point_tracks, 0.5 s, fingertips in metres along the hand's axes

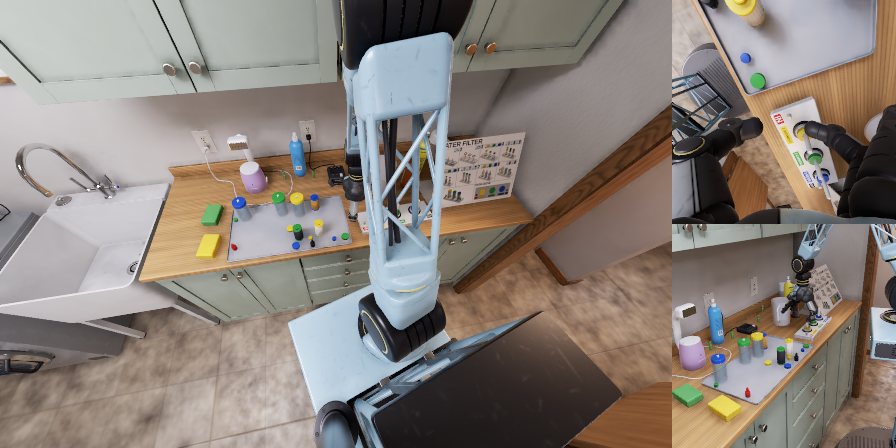R 79 -59 899, 4 57 82, 20 -81 56, 52, tips 0 -39 161, 30 125 157, 0 37 163, -30 124 157. Camera 1732, 0 -58 -81
0: (355.8, 187.2, 0.801)
1: (353.3, 215.3, 0.879)
2: (356.0, 201.4, 0.919)
3 thumb: (0.000, -0.039, 0.161)
4 index: (0.030, 0.125, 0.157)
5 middle: (0.000, 0.037, 0.163)
6 ring: (-0.030, 0.124, 0.157)

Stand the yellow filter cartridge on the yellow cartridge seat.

0: (319.0, 193.7, 0.795)
1: (317.3, 221.1, 0.874)
2: (324.5, 207.7, 0.913)
4 index: (0.030, 0.124, 0.157)
6 ring: (-0.030, 0.124, 0.158)
